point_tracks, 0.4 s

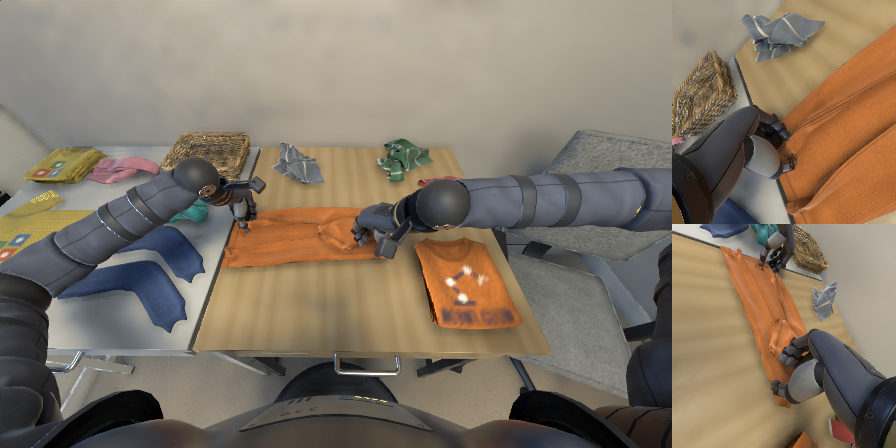R 78 50 531, 3 65 76, -70 -53 48, 30, tips 15 24 124, 21 70 125, 4 69 125, -13 70 122, -28 72 110. L -239 -4 634, 0 76 65, -1 65 -76, 30, tips 15 -25 125, 21 -69 125, 4 -70 125, -13 -70 121, -28 -72 109. Base. Head 0 52. Camera 1326, 0 -61 -79
0: (374.0, 208.5, 0.439)
1: (377.7, 251.5, 0.518)
2: (360.7, 238.7, 0.543)
3: (0.015, 0.024, 0.124)
4: (0.021, 0.070, 0.125)
5: (0.004, 0.069, 0.125)
6: (-0.013, 0.070, 0.122)
7: (-0.028, 0.072, 0.110)
10: (235.2, 183.0, 0.556)
11: (244.6, 227.5, 0.615)
12: (250.0, 215.8, 0.653)
13: (0.015, -0.025, 0.125)
14: (0.021, -0.069, 0.125)
15: (0.004, -0.070, 0.125)
16: (-0.013, -0.070, 0.121)
17: (-0.028, -0.072, 0.109)
base: (0.000, 0.000, 0.000)
head: (0.001, 0.909)

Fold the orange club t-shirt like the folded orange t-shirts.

0: (383.4, 208.3, 0.439)
1: (386.2, 248.9, 0.524)
2: (366.4, 238.9, 0.542)
5: (0.004, 0.070, 0.125)
7: (-0.027, 0.071, 0.109)
10: (231.4, 191.2, 0.539)
11: (241.5, 236.2, 0.598)
12: (247.2, 223.7, 0.636)
13: (0.015, -0.024, 0.125)
14: (0.021, -0.069, 0.126)
15: (0.004, -0.069, 0.125)
16: (-0.013, -0.071, 0.121)
head: (-0.001, 0.908)
